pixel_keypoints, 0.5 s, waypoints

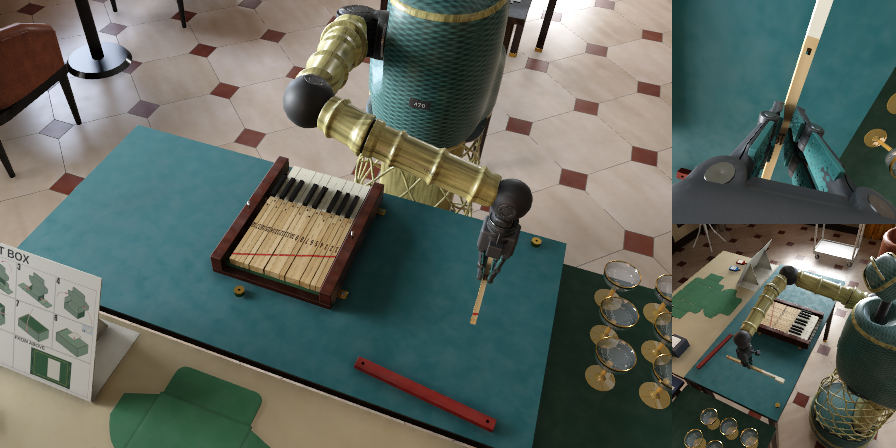R 358 107 1453, -3 69 72, 93 28 -23, 11. Base. Camera 2050, 2 -68 -73

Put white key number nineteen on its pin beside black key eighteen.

R576471524565522522573526524 B500500500
